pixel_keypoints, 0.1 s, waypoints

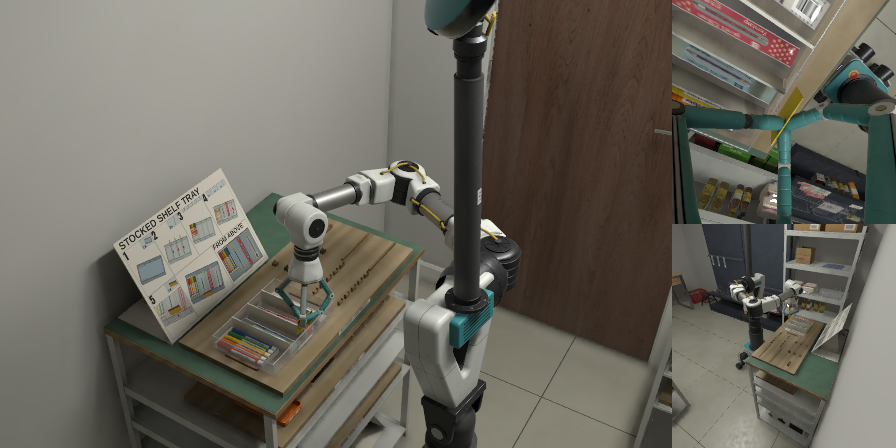R -79 258 2038, -4 90 44, 85 27 -46, 1, tips 0 -7 167, 5 4 168, -6 4 168. Base. Camera 1491, 0 -81 -59

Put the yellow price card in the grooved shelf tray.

R468595502465656501470659502t500503498i496497498m503498498 B500500500
